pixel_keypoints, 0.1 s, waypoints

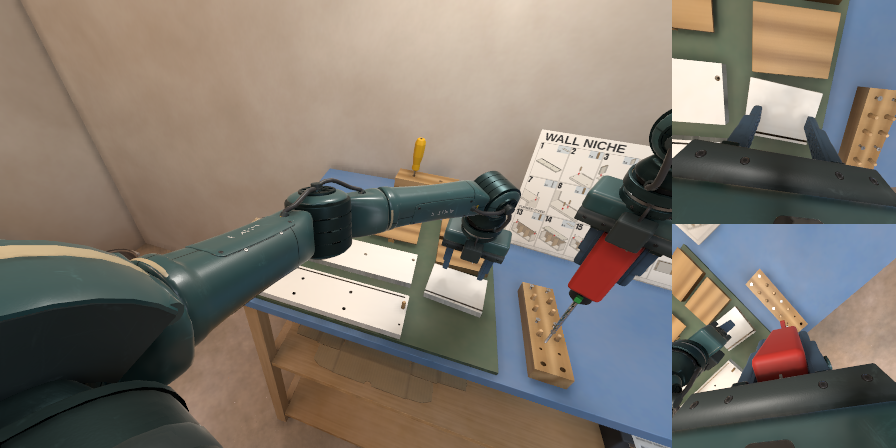R 377 58 427, 15 70 70, 64 47 -61, 42. L 274 94 651, 7 69 72, 88 29 -36, 60. Base. Head 36 38. Camera 1353, 0 -79 -62

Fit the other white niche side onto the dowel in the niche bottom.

R815463498744544492788575506 L641508500645574500607555500 B500500500 E499500
